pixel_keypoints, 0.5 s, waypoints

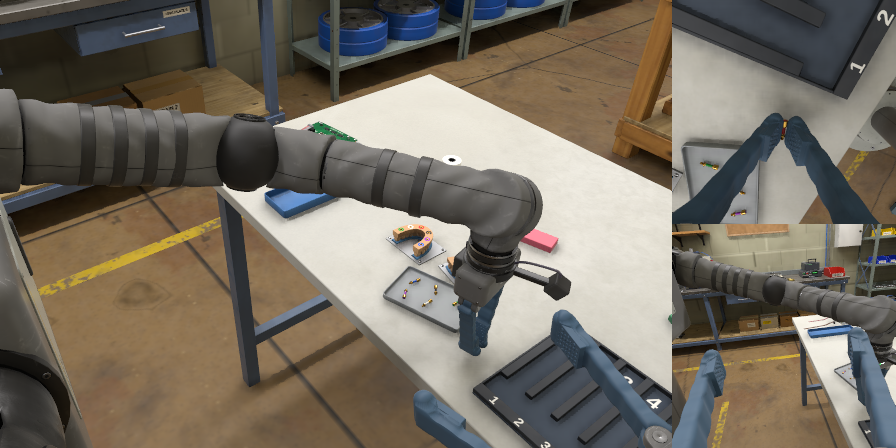R 128 114 474, -49 -47 73, 86 -38 34, 124. L 204 174 903, 0 80 61, -65 46 -60, 4. Camera 720, 0 -79 -61

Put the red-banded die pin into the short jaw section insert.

R791880500 L616546543607644536607624544
